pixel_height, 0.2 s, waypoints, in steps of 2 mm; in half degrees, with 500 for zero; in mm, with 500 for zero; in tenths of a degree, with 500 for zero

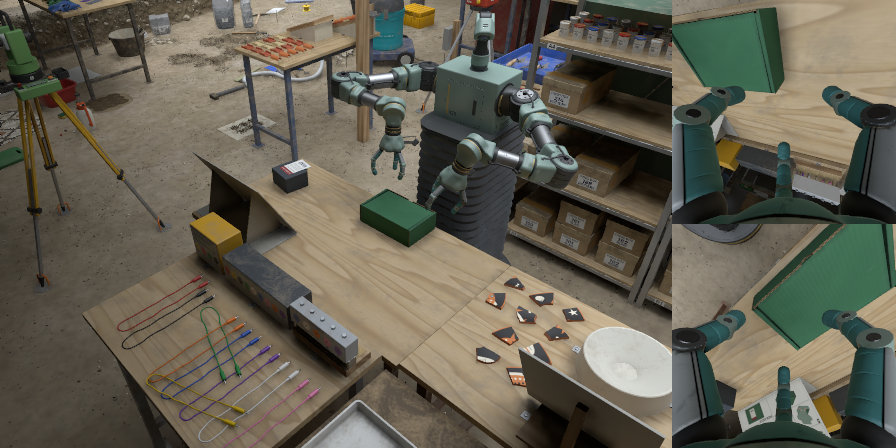R 166 1069 1753, -6 98 -17, -41 -17 -90, 96, tips 0 -56 146, 48 28 147, -49 28 146. L 311 1045 1501, -35 93 12, 87 37 -33, 96, tips 0 56 147, 48 -29 147, -48 -28 147. Base. Camera 2030, -2 60 80, 100 4 0

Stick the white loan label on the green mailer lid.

R382166486494478502499t500500500i500500500m500500500 L437195496498505493500t500500500i500500500m500500500 B500500500
